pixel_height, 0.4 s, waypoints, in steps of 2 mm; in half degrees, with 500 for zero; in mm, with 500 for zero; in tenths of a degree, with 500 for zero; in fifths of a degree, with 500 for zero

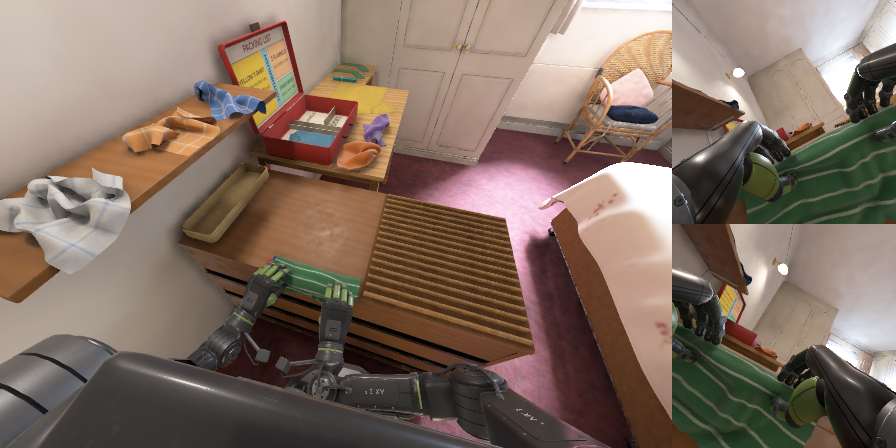R -13 611 259, 3 53 85, 16 -84 52, 27, tips 15 25 124, 21 67 125, 4 68 125, -13 66 121, -27 64 109. L -147 609 304, 47 52 72, -17 85 -51, 25, tips 16 -27 124, 21 -67 125, 4 -68 126, -13 -68 121, -28 -66 110. Base. Head 12 50. Camera 1309, 0 77 64, 100 0 0

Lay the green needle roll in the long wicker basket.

R330292349503500499498t500501500i500499500m500500500r500500500l500500500 L285277350503500499498t499499500i500500500m500502500r501500500l500503499 B500500500 E499500
